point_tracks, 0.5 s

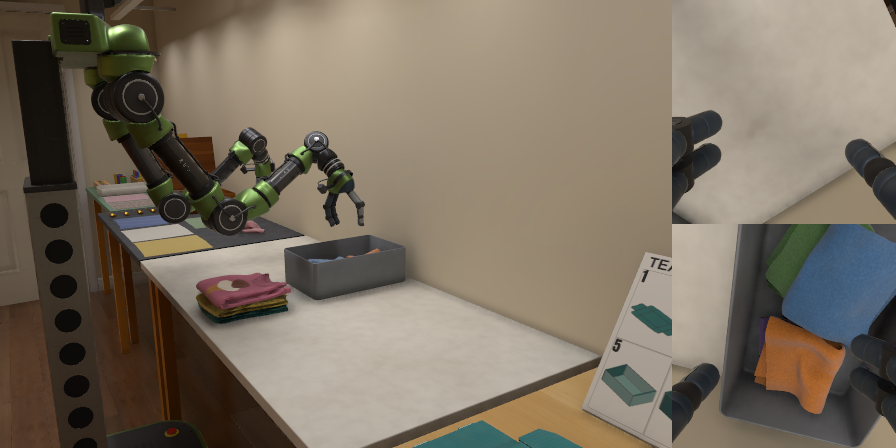R 33 -10 1649, 17 96 21, -74 -1 67, 84, tips 0 -51 146, 12 50 146, -12 50 147. L -249 -90 2033, 9 96 28, 21 -29 93, 79, tips 0 49 146, 12 -47 147, -12 -48 146. Base. Camera 538, -3 -98 -21
0: (339.0, 179.9, 1.624)
1: (359.7, 219.8, 1.615)
2: (333.0, 219.5, 1.684)
3: (0.000, -0.051, 0.146)
4: (0.012, 0.050, 0.146)
5: (-0.012, 0.050, 0.147)
10: (262.5, 165.8, 1.999)
11: (270.9, 195.0, 2.079)
12: (262.0, 201.8, 1.987)
13: (0.000, 0.049, 0.146)
14: (0.012, -0.047, 0.147)
15: (-0.012, -0.048, 0.146)
base: (0.000, 0.000, 0.000)

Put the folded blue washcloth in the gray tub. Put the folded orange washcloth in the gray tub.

0: (331.0, 177.0, 1.605)
1: (353.3, 217.6, 1.592)
2: (322.2, 217.3, 1.667)
3: (0.000, -0.058, 0.146)
4: (0.012, 0.057, 0.147)
5: (-0.012, 0.057, 0.147)
10: (255.7, 163.1, 1.984)
11: (265.4, 192.2, 2.070)
12: (254.2, 199.9, 1.965)
13: (0.000, 0.056, 0.146)
14: (0.012, -0.055, 0.147)
15: (-0.012, -0.055, 0.146)
